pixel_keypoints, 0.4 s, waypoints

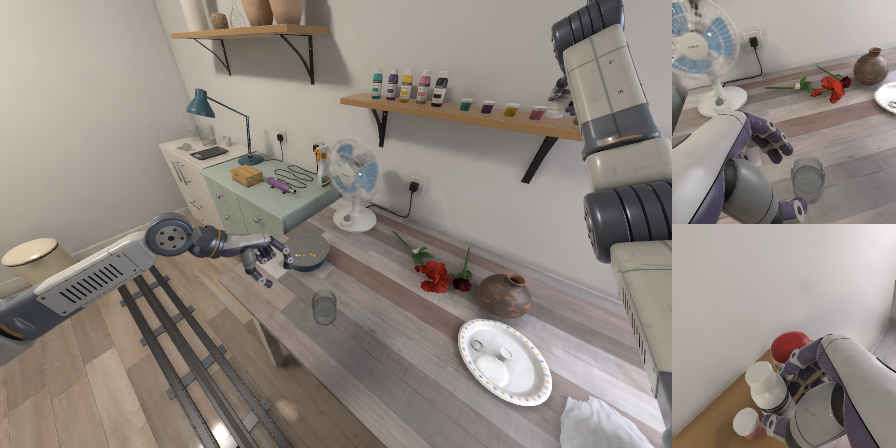R 542 -299 528, 21 4 98, 97 16 -21, 25, tips 16 24 124, 23 65 126, 4 65 125, -13 59 122, -27 60 109. L -136 114 520, 47 81 34, -59 58 -57, 44, tips 15 -17 124, 24 -77 125, 7 -76 125, -10 -40 66, -21 -39 59. Base. Head 4 38. Camera 660, 0 -79 -62

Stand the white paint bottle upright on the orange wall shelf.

R777254507719311503734312508t503531490i497477491m500492498r500500500 L410510499432584503450560496t500500500i500500500m500500500r500500500l499500499 B500500500
